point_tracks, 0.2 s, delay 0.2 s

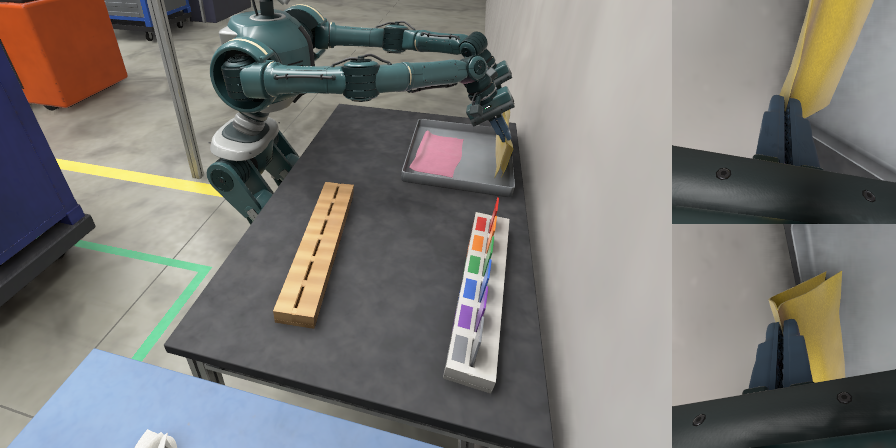R 460 -238 1123, 57 73 37, -77 32 55, 2. L 522 -368 1281, 58 72 37, -76 34 55, 2. Base. Camera 654, 0 -78 -62
0: (484.9, 98.0, 1.078)
1: (508.4, 133.4, 1.117)
2: (500.2, 137.0, 1.129)
10: (486.0, 71.0, 1.237)
11: (499.9, 106.1, 1.287)
12: (507.0, 102.5, 1.274)
base: (0.000, 0.000, 0.000)

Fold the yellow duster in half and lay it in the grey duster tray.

0: (480.4, 108.1, 1.097)
1: (500.4, 144.1, 1.141)
2: (493.1, 146.8, 1.152)
10: (481.8, 80.4, 1.257)
11: (493.0, 115.6, 1.311)
12: (500.4, 112.4, 1.298)
